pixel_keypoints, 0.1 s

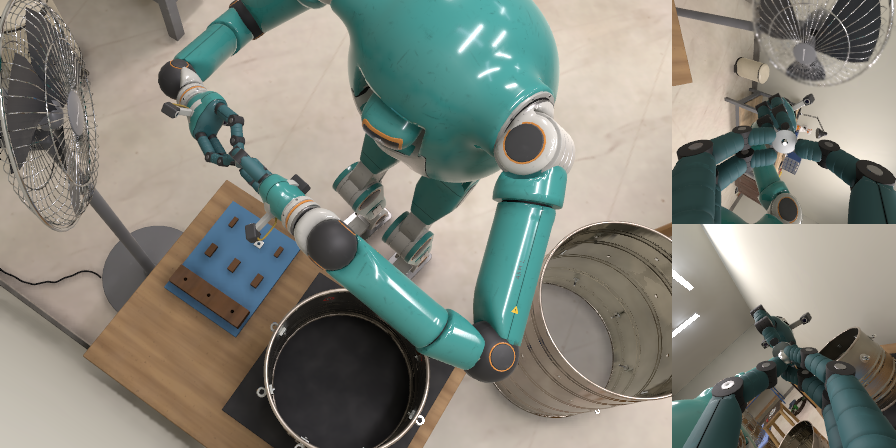R -164 -118 1054, 55 64 -53, -49 77 42, 0, tips 0 -4 145, 12 8 147, -12 3 145. L -153 -105 1038, -63 -57 53, -34 -41 -85, 17, tips 0 19 130, 12 -16 131, -12 -14 131. Base. Camera 1253, 4 -36 -93

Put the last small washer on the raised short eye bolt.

Rt500510495i500488495m500495498 L448463502402397508408408496t500495498i500504498m500502499 B500500500
